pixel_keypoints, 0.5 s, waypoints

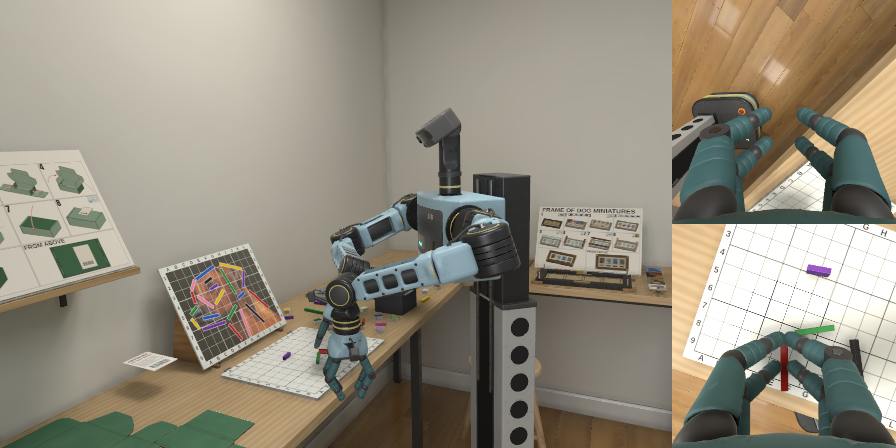R -30 321 1332, -34 92 20, 16 -16 98, 0, tips 19 -6 131, 19 7 130, -19 11 131, -19 -11 131. L 30 358 1091, 5 99 16, -99 7 -13, 25, tips 19 21 131, 19 -21 131, -19 -21 131, -19 20 131. Base. Camera 585, -4 -99 -15

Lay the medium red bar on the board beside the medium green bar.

R505633506489694506490690506t500503499i500497498m500495498r500505498 L510666501501746500524742500t500500500i500499500m500500500r500500500 B500500500
